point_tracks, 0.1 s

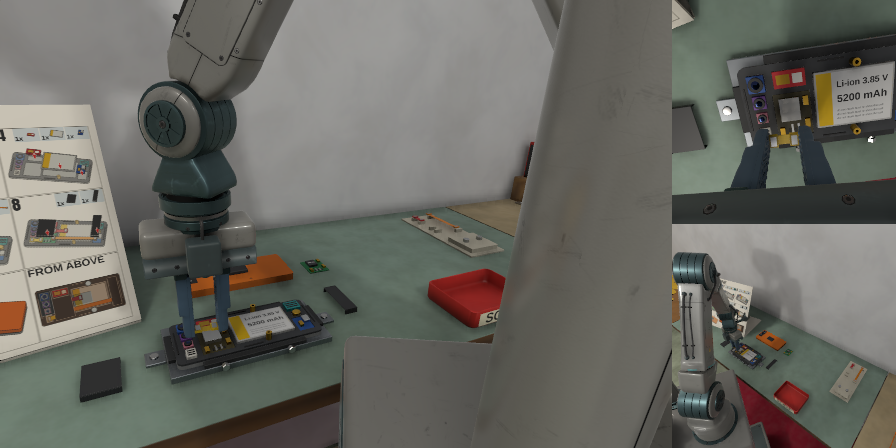R -148 110 476, -4 94 35, 91 -11 40, 25. Base. Camera 325, 5 -94 -34
0: (196.6, 220.7, 0.434)
1: (183.7, 324.1, 0.467)
2: (224.7, 316.1, 0.485)
base: (0.000, 0.000, 0.000)

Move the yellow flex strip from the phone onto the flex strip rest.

0: (234.8, 200.0, 0.467)
1: (222.5, 296.3, 0.504)
2: (255.5, 293.1, 0.514)
